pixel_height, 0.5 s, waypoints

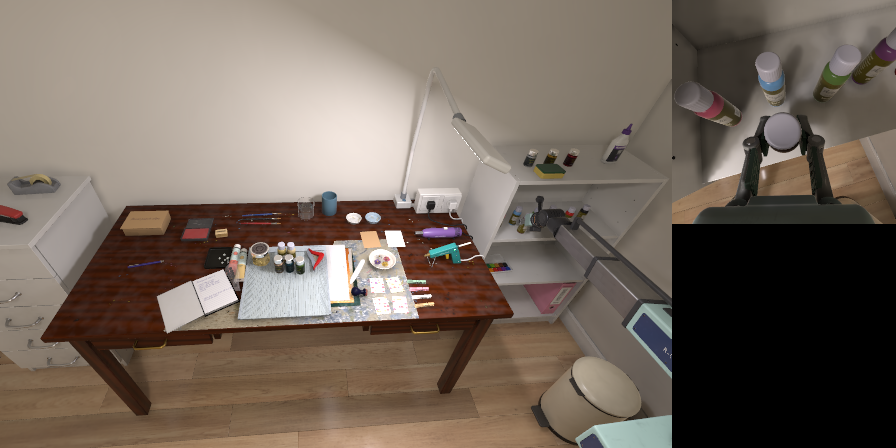R 894 959 1165, 11 71 70, 99 0 -15, 32. Base. Camera 1004, 2 65 76, 100 -3 0

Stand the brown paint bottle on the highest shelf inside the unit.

R521223026500500500489 B500500500
